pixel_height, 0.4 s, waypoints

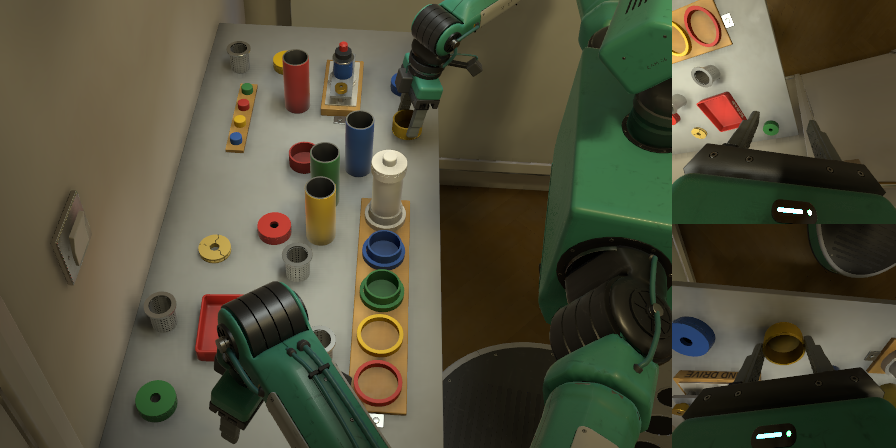R 149 1048 1164, -17 98 -4, 19 0 -98, 59. L -100 874 454, -15 99 8, -48 0 -88, 71. Camera 1085, 1 76 65, 100 -1 0

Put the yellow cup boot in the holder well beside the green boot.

R403082162500494500494 L249405211
